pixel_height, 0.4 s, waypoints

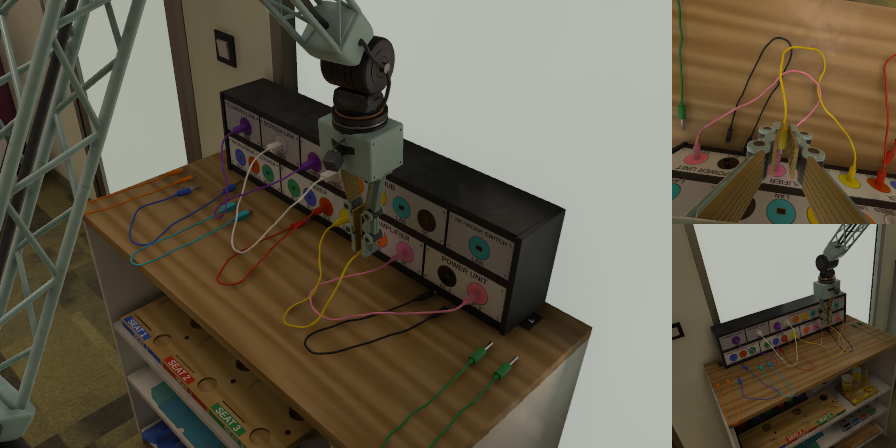R 48 681 963, 5 100 3, -69 1 72, 11. Base. Camera 817, 0 56 83, 100 0 0

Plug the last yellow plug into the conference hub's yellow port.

R358199170502500501489 B500500500
